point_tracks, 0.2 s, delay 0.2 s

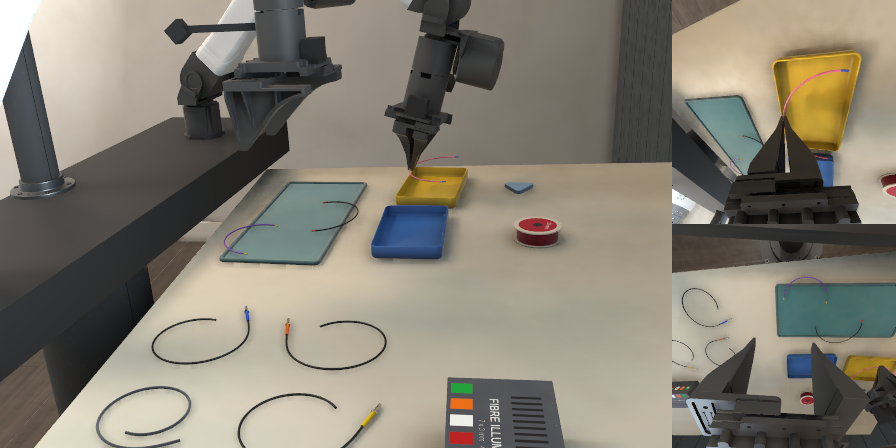R -97 -111 893, 7 94 34, 34 -34 88, 75. L 121 -96 1143, -21 93 31, 93 28 -23, 2. Camera 380, -7 -93 -36
0: (245.6, 32.1, 0.852)
1: (238.6, 141.8, 0.851)
2: (272.1, 123.9, 0.935)
10: (430.4, 87.0, 1.107)
11: (418.2, 164.1, 1.141)
12: (405.1, 160.4, 1.146)

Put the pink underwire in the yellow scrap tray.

0: (245.5, 32.2, 0.853)
1: (238.5, 141.9, 0.851)
2: (271.8, 124.1, 0.935)
10: (434.0, 93.4, 1.108)
11: (420.9, 170.0, 1.143)
12: (408.4, 166.4, 1.148)
